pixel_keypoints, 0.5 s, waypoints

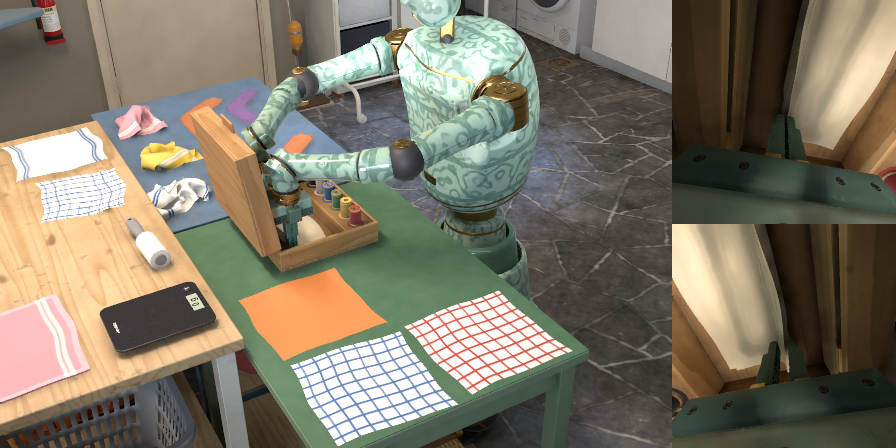R -190 -39 2242, 3 86 52, -89 26 -37, 13. L -110 43 2106, 6 85 53, 89 -29 36, 2. Base. Camera 1966, -5 -85 -52

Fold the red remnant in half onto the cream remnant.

R420420498431477499416483498 L446466498458524500442531497 B500500500
